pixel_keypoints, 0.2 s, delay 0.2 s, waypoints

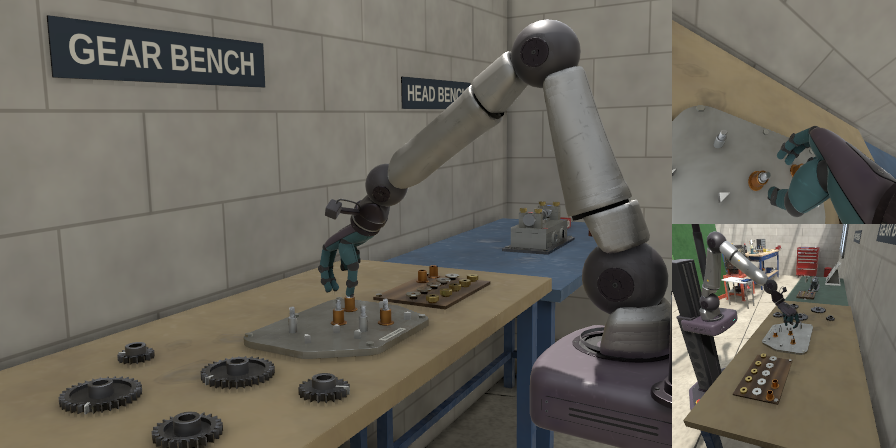R 8 123 1312, 0 99 15, -63 -11 77, 39, tips 15 19 125, 24 73 126, 6 73 125, -10 42 59, -22 40 53. Base. Camera 1241, -3 -99 -14

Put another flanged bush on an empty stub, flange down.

R529486568540575567519567568t500500500i500502500m500503500r500499505l500500503 B500499500
